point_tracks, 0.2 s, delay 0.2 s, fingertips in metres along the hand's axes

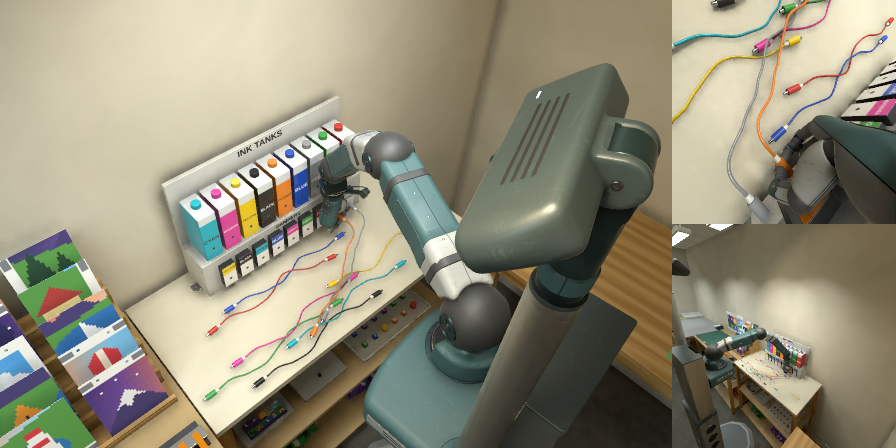R 16 -16 1591, 35 12 93, -56 82 11, 2, tips 18 33 107, 19 54 108, 6 46 62. Base. Camera 1197, 1 -68 -74
0: (325.3, 212.1, 1.480)
1: (342.6, 214.5, 1.590)
2: (338.4, 220.7, 1.592)
3 thumb: (0.018, 0.033, 0.107)
4 index: (0.019, 0.054, 0.108)
5 middle: (0.006, 0.046, 0.062)
base: (0.000, 0.000, 0.000)

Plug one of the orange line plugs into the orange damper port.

0: (324.2, 210.4, 1.480)
1: (341.4, 213.2, 1.590)
2: (337.5, 218.9, 1.592)
3 thumb: (0.020, 0.050, 0.098)
4 index: (0.024, 0.035, 0.093)
5 middle: (0.006, 0.045, 0.062)
